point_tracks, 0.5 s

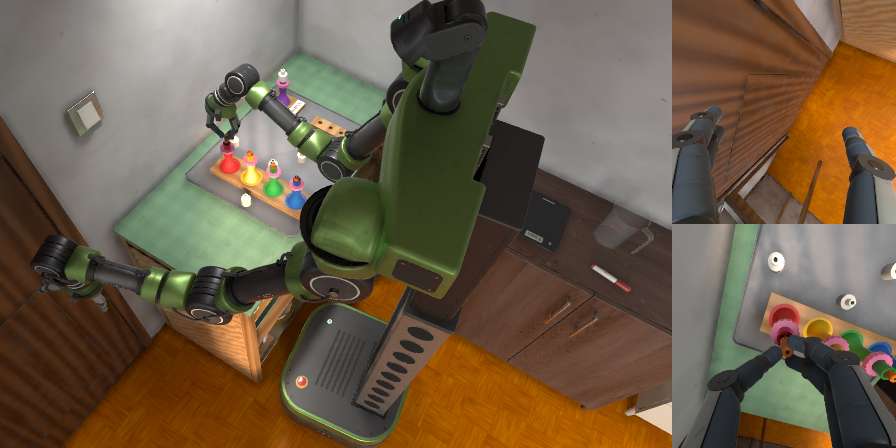R -346 -280 1499, -9 53 84, 99 10 4, 3, tips 0 -10 146, 12 12 147, -12 8 147. L -659 184 1215, -55 37 75, 81 44 38, 126, tips 0 75 145, 12 -74 147, -12 -74 147. Base. Camera 1325, 9 -54 -84
0: (219.5, 104.4, 1.398)
1: (220.0, 132.5, 1.498)
2: (227.5, 133.3, 1.499)
3: (0.000, -0.010, 0.146)
4: (0.012, 0.012, 0.147)
5: (-0.012, 0.008, 0.147)
10: (81.1, 282.8, 1.125)
11: (102.5, 306.9, 1.243)
12: (43.4, 284.4, 1.187)
13: (0.000, 0.075, 0.145)
14: (0.012, -0.074, 0.147)
15: (-0.012, -0.074, 0.147)
base: (0.000, 0.000, 0.000)

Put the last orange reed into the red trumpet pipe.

0: (219.6, 106.1, 1.404)
1: (220.5, 134.0, 1.505)
2: (227.0, 134.7, 1.506)
3: (0.000, -0.007, 0.144)
4: (0.012, 0.007, 0.146)
5: (-0.012, 0.006, 0.146)
10: (81.1, 282.8, 1.125)
11: (102.4, 306.9, 1.243)
12: (43.4, 284.5, 1.187)
